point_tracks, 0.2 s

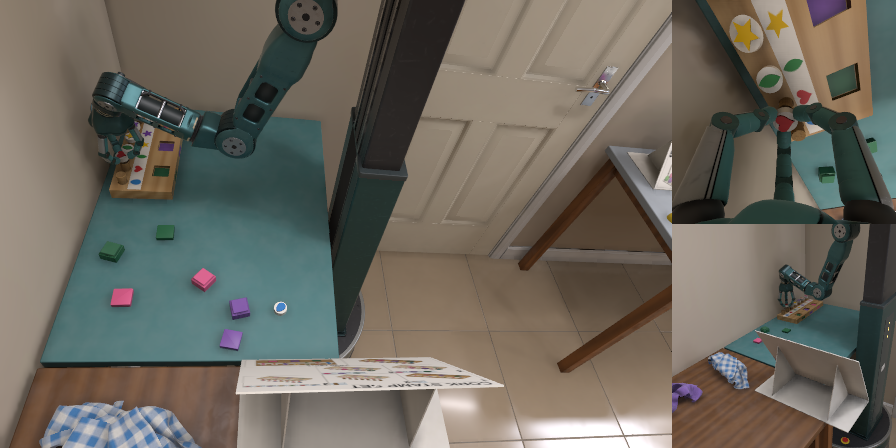R -551 -179 1120, -17 62 77, 65 65 -38, 22, tips 0 -18 151, 18 10 151, -17 10 152. Base. Camera 919, 16 -62 -77
0: (109.3, 115.2, 1.028)
1: (116.2, 148.2, 1.128)
2: (123.9, 157.9, 1.112)
3: (0.000, -0.018, 0.151)
4: (0.018, 0.010, 0.151)
5: (-0.017, 0.010, 0.152)
base: (0.000, 0.000, 0.000)

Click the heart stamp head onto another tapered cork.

0: (109.7, 115.2, 1.028)
1: (117.8, 150.0, 1.125)
2: (123.1, 156.2, 1.115)
3: (0.000, 0.006, 0.137)
4: (-0.013, -0.008, 0.129)
5: (0.014, -0.008, 0.129)
base: (0.000, 0.000, 0.001)
